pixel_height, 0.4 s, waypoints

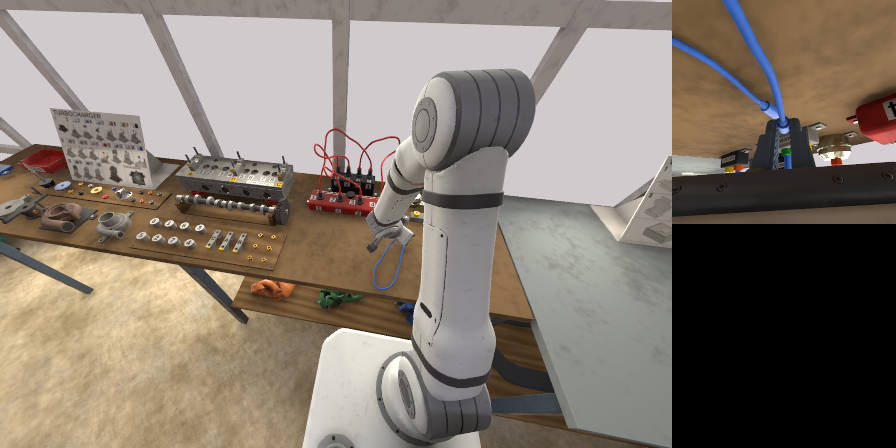R 238 629 487, 51 75 43, -65 0 76, 11. Base. Head 10 50. Camera 672, 0 77 64, 100 0 0

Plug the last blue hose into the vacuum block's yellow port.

R403230056484545528490 B500500500 E500500
